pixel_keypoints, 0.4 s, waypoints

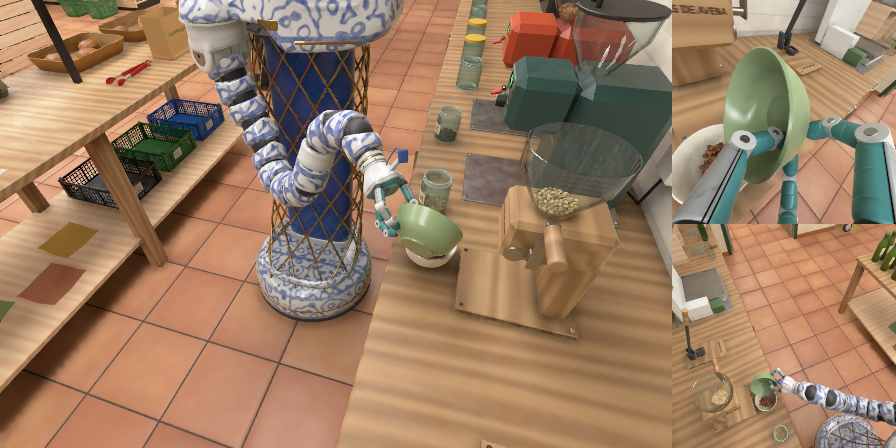R 143 8 753, 39 86 -32, -91 41 -3, 29, tips 0 8 133, 22 20 134, -21 21 135. Camera 672, -2 -72 -69

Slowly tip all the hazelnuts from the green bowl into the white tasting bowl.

R537443428577514451558530466t500512487i497491497m501490498
